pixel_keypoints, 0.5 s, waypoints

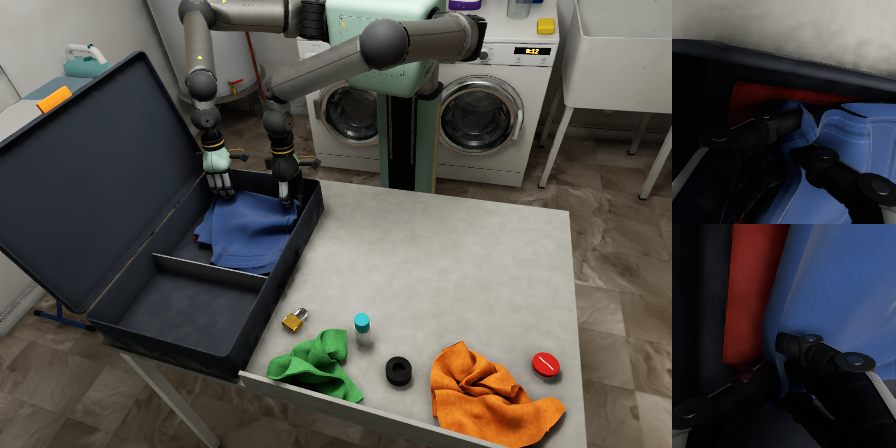R -321 -94 1238, 9 81 58, -8 59 -80, 2, tips 0 -13 143, 23 2 146, 0 7 148, -23 -6 143. L -126 -65 1176, 7 81 58, -21 58 -78, 3, tips 0 14 142, 23 4 144, 0 -6 148, -23 -2 145. Base. Camera 853, -10 -71 -70

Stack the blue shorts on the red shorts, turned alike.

R381399502392449503391453509t500519491i500488494m500484491r500493496 L450410499456467506458463500t500480490i500508495m500518491r500511495 B500500499
